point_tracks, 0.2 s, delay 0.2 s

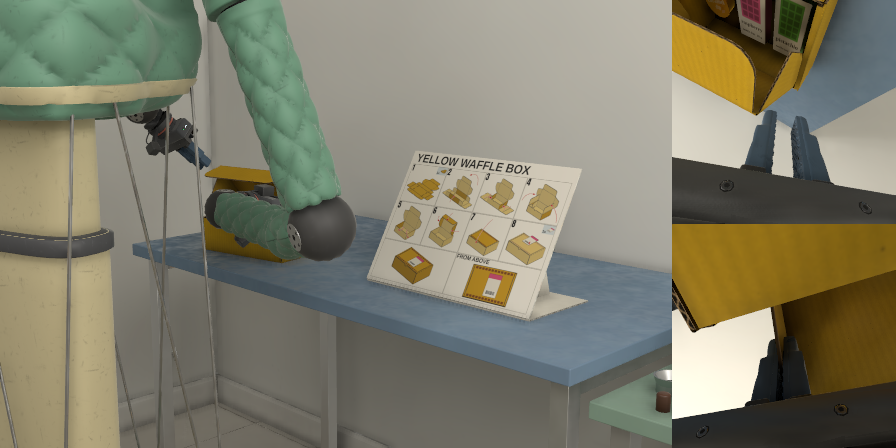R -100 -51 2238, 68 -9 73, -73 -20 65, 2. L -328 -151 2359, 64 62 46, -69 20 69, 16. Base. Camera 509, -1 -98 -19
0: (253.7, 205.1, 2.151)
1: (295.3, 202.0, 2.231)
2: (288.6, 200.2, 2.245)
10: (166.3, 129.0, 2.304)
11: (197.0, 163.4, 2.371)
12: (205.8, 159.7, 2.346)
base: (0.000, 0.000, 0.000)

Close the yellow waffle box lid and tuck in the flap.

0: (253.7, 205.1, 2.151)
1: (295.1, 202.3, 2.231)
2: (289.1, 200.7, 2.245)
10: (197.0, 112.8, 2.347)
11: (220.5, 156.7, 2.373)
12: (229.0, 150.9, 2.349)
